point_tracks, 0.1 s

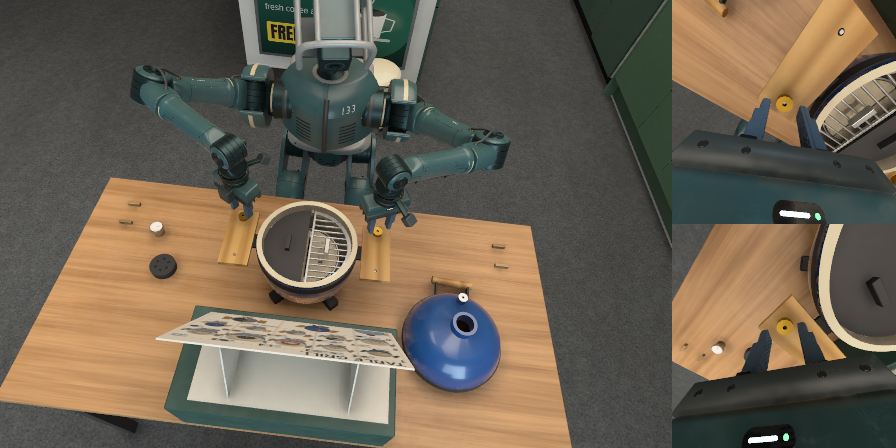R -242 -39 1082, -6 56 82, 81 51 -29, 38. L 111 5 1079, -6 56 83, -95 23 -22, 38. Base. Camera 1879, 5 -55 -83
0: (234.2, 177.3, 0.983)
1: (232.5, 202.3, 1.090)
2: (249.3, 213.5, 1.073)
10: (385.8, 196.4, 0.980)
11: (367.9, 227.6, 1.073)
12: (388.8, 222.4, 1.086)
base: (0.000, 0.000, 0.000)

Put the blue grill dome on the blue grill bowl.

0: (231.4, 170.7, 0.976)
1: (229.0, 197.6, 1.082)
2: (248.0, 206.4, 1.069)
10: (394.1, 198.7, 0.964)
11: (375.4, 231.0, 1.055)
12: (396.7, 225.9, 1.068)
